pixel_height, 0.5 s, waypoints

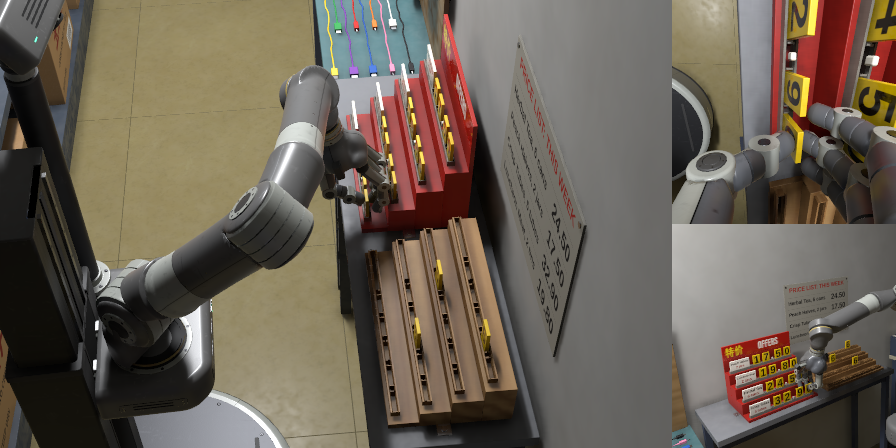R 15 1387 1355, 31 95 2, 95 -31 8, 2, tips 0 -2 171, 30 31 178, 0 23 181, -30 30 178. Camera 1448, -2 73 68, 100 2 0

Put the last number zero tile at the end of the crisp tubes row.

R358197060500500500506t500493503i500500500m500505500r500500500
